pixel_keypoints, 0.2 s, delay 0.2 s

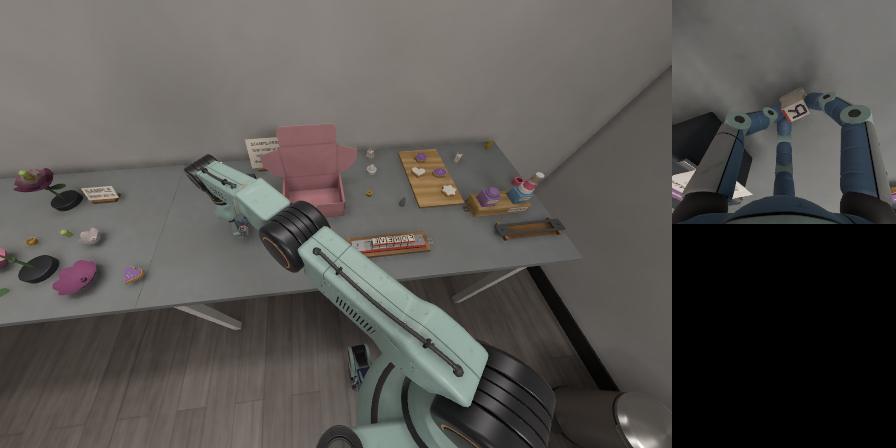R -332 3 792, 1 54 84, -74 57 -35, 18, tips 0 -7 146, 31 18 148, -7 4 146. Base. Head -6 57. Camera 700, 0 -54 -84

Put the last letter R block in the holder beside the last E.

R389459455407489458400494465t500503499i497498500m502498499 B500500500
